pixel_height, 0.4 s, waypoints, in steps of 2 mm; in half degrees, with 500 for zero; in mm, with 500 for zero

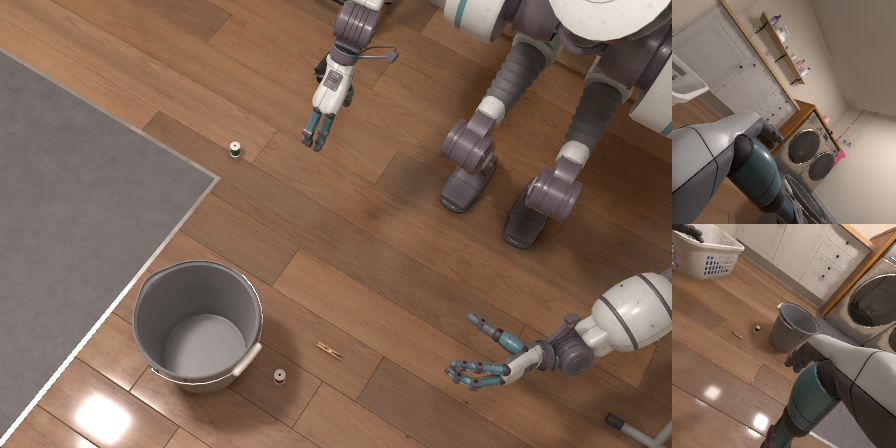R 108 1534 1052, 2 100 3, -52 4 -85, 119, tips 21 -14 152, 30 130 154, 6 130 155. L 396 1555 522, -91 0 41, 40 29 87, 119, tips 21 13 152, 30 -130 154, 6 -130 154. Camera 1913, 7 89 45, 100 -8 0

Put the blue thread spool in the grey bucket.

R330125183501500499500 L464344174499500500500
